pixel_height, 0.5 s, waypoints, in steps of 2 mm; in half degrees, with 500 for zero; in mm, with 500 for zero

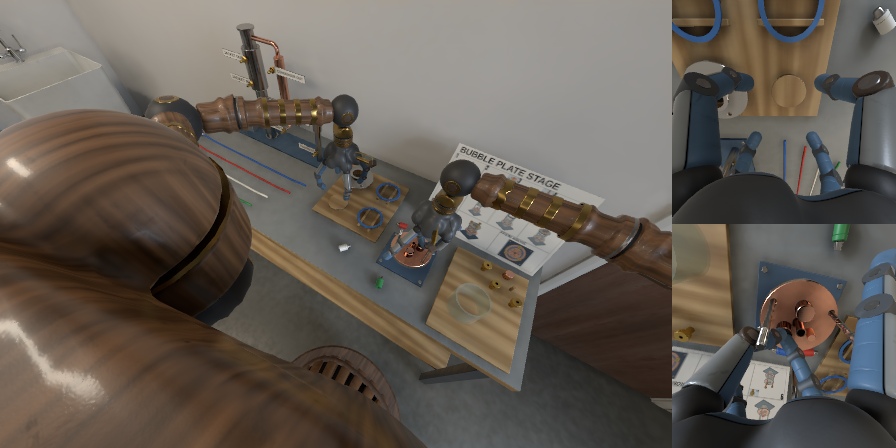R 278 674 397, 0 100 0, -39 0 92, 0, tips 0 -8 178, 134 0 168, 0 5 178, -134 0 168. L 22 662 647, 0 100 0, 21 0 -98, 117, tips 0 68 179, 68 0 179, 0 -68 179, -68 0 179. Camera 1611, 0 82 57, 100 0 0

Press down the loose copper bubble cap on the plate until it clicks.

R420244459500500500500t500529478i496500503m500460464r504500503 L341182474500500500501t500500500i500500500m500500500r500500500
